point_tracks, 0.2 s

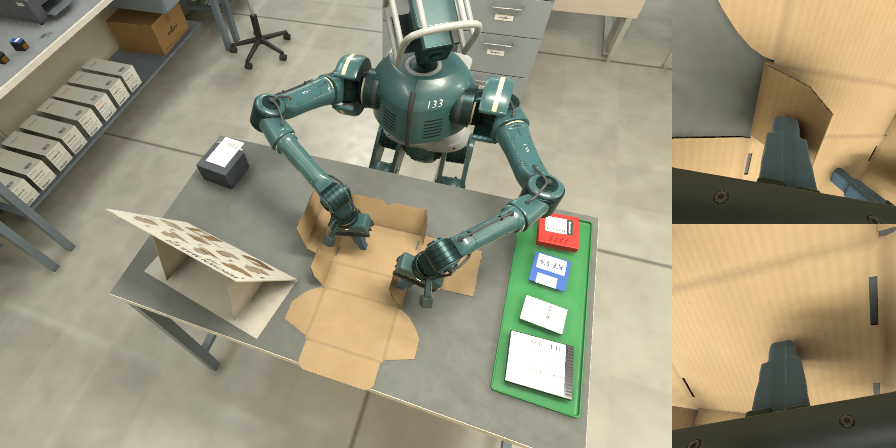R 77 60 1214, 38 60 70, -86 -4 51, 0. L 171 157 1096, -28 43 86, -91 -41 -9, 0. Base. Camera 1059, -9 -55 -83
0: (346.5, 218.3, 1.130)
1: (364.9, 244.2, 1.209)
2: (358.7, 243.7, 1.219)
10: (422.6, 267.9, 0.993)
11: (397.8, 282.1, 1.095)
12: (404.7, 285.2, 1.097)
base: (0.000, 0.000, 0.000)

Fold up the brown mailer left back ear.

0: (347.1, 221.9, 1.142)
1: (365.2, 247.0, 1.222)
2: (358.8, 246.4, 1.233)
10: (413.8, 271.1, 1.015)
11: (390.3, 284.6, 1.117)
12: (397.1, 287.6, 1.119)
